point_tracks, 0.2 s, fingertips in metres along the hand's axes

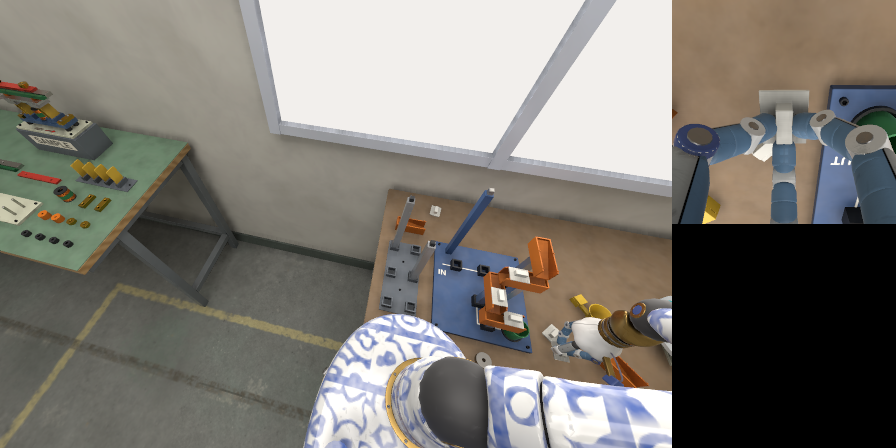R 584 316 689, 0 57 82, -72 -56 40, 11, tips 0 -14 146, 12 7 146, -11 6 146. Base. Camera 815, 0 -57 -82
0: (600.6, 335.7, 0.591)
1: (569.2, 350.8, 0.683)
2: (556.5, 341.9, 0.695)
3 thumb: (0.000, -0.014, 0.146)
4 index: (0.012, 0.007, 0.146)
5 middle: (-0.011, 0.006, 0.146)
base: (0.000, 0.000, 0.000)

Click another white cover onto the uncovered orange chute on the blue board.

0: (606.6, 316.6, 0.578)
1: (571.3, 333.0, 0.672)
2: (562.9, 327.3, 0.680)
3 thumb: (0.000, -0.008, 0.143)
4 index: (0.005, 0.003, 0.142)
5 middle: (-0.004, 0.003, 0.142)
